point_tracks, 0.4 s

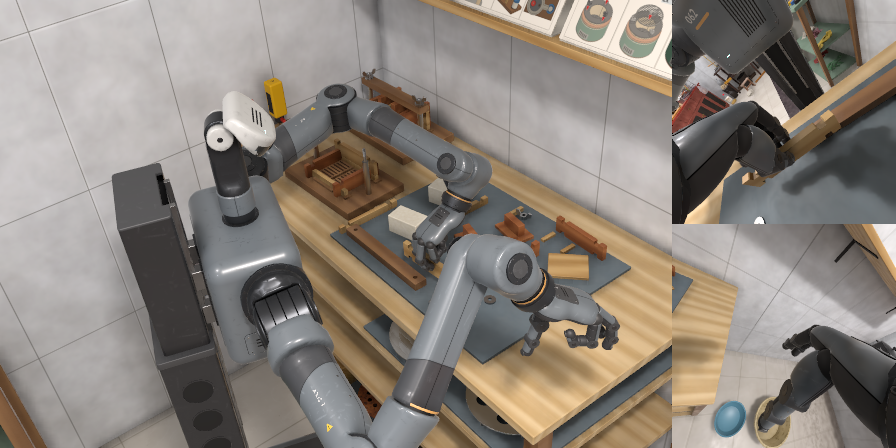R 353 182 1158, 13 79 59, 99 -16 0, 96, tips 17 -13 122, 29 106 123, 6 107 125, -13 40 67. L 212 79 1668, 12 80 59, 81 -42 40, 7, tips 17 -36 123, 25 -60 124, 6 -59 124, -13 -42 56. Base. Camera 1163, -12 -79 -60
0: (569.7, 283.1, 1.087)
1: (527.8, 347.4, 1.159)
2: (602.5, 335.6, 1.158)
3: (0.017, -0.013, 0.122)
4: (0.029, 0.106, 0.123)
5: (0.006, 0.107, 0.125)
6: (-0.013, 0.040, 0.067)
10: (428.3, 215.0, 1.598)
11: (435.4, 256.1, 1.674)
12: (426.2, 261.4, 1.663)
13: (0.017, -0.036, 0.123)
14: (0.025, -0.060, 0.124)
15: (0.006, -0.059, 0.124)
16: (-0.013, -0.042, 0.056)
base: (0.000, 0.000, 0.000)

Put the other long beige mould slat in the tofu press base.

0: (569.2, 282.7, 1.087)
1: (527.3, 347.1, 1.159)
2: (602.1, 335.3, 1.158)
10: (390.2, 194.4, 1.644)
11: (397.3, 236.1, 1.719)
12: (390.5, 239.8, 1.711)
13: (0.019, -0.055, 0.116)
14: (0.024, -0.050, 0.121)
15: (0.006, -0.050, 0.120)
